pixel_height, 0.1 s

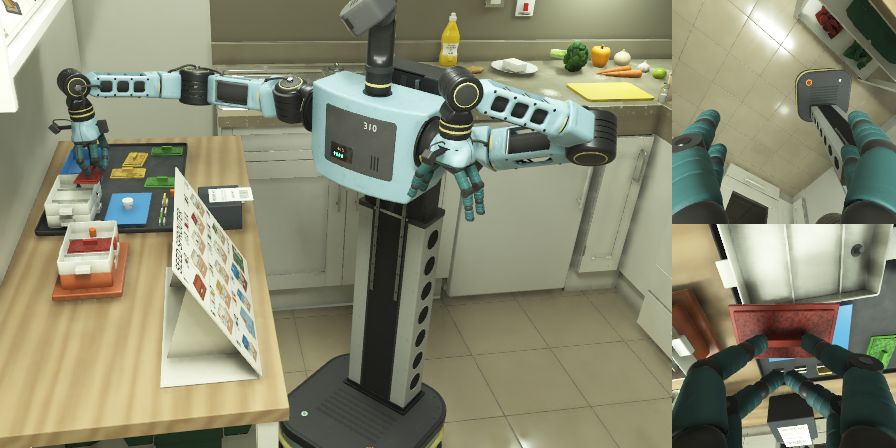R -583 771 1631, 13 99 1, 1 -1 100, 27, tips 19 -21 131, 19 22 131, -19 8 127, -19 -8 127. L 237 604 1189, 0 100 1, -74 0 67, 112, tips 19 66 131, 19 -66 131, -19 -66 131, -19 66 131. Base. Camera 927, 2 49 87, 100 -4 0

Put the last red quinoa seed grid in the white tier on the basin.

R096165156500500500485t500509497i500486496m500500500r500500500 L445197325500500500500 B482482547
